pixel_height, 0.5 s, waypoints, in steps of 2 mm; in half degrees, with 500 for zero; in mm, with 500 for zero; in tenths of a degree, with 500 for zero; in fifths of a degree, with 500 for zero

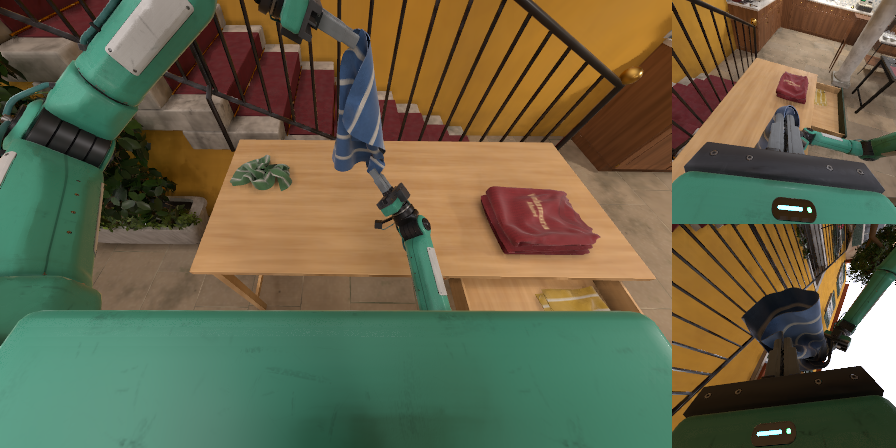R 113 469 474, -60 -54 59, -53 -30 -80, 2. L 25 158 492, 86 49 14, 15 2 -99, 3. Base. Head 0 57. Camera 1607, 0 84 54, 100 0 0

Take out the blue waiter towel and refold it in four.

R397161592504473436503 L310069700498518506497 B500500500 E500500
